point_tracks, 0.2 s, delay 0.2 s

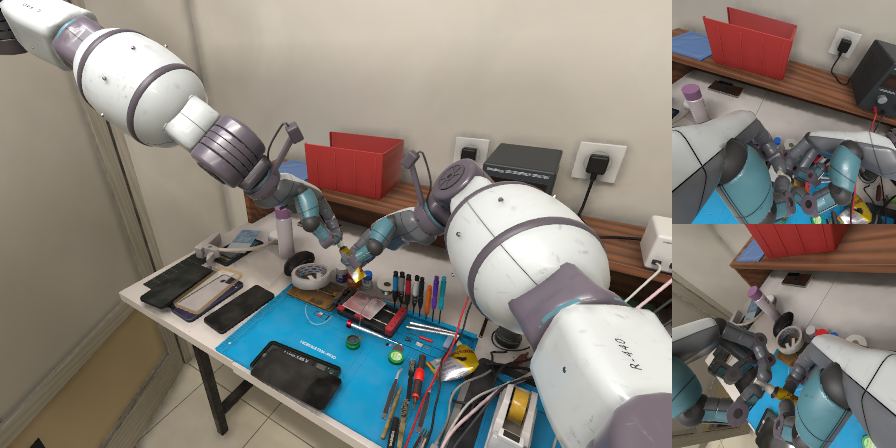R 15 77 661, -79 61 -6, -3 6 100, 0, tips 24 46 132, 27 70 135, 9 55 79. L 2 37 660, 59 81 7, -14 18 -97, 0, tips 25 -45 133, 27 -70 136, 9 -56 79. Camera 560, -2 -88 -47
0: (393.5, 225.2, 0.669)
1: (343.3, 265.0, 0.651)
2: (342.8, 264.4, 0.671)
3: (0.024, 0.046, 0.132)
4: (0.027, 0.070, 0.135)
5: (0.009, 0.055, 0.079)
10: (297.7, 190.4, 0.652)
11: (335.6, 244.3, 0.650)
12: (337.0, 241.7, 0.670)
13: (0.025, -0.045, 0.133)
14: (0.027, -0.070, 0.136)
15: (0.009, -0.056, 0.079)

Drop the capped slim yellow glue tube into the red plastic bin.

0: (393.3, 225.3, 0.669)
1: (343.2, 265.1, 0.652)
2: (342.7, 264.5, 0.672)
3: (0.025, 0.049, 0.131)
4: (0.028, 0.067, 0.133)
5: (0.009, 0.055, 0.078)
10: (298.6, 190.9, 0.654)
11: (334.3, 245.9, 0.656)
12: (341.2, 239.9, 0.667)
13: (0.026, -0.050, 0.130)
14: (0.028, -0.064, 0.132)
